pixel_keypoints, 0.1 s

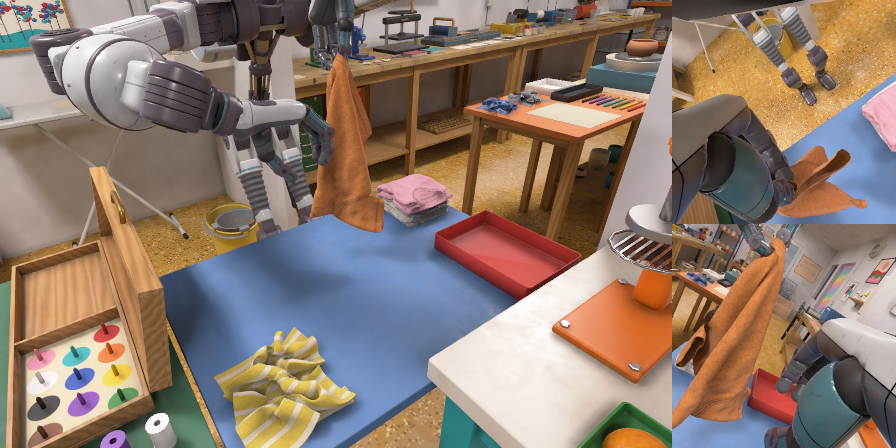R -58 -110 754, 38 65 66, 79 -59 14, 41, tips 21 27 153, 30 88 155, 6 89 155. L 11 -327 833, 20 97 11, 49 0 -87, 0, tips 20 -52 151, 27 -68 153, 6 -66 153. Base. Camera 585, -5 -86 -51

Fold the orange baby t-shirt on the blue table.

R437327500455422501480395500t500499500i500500500m500500500 L493166503506255500501260501t506473487i502520491m501509495
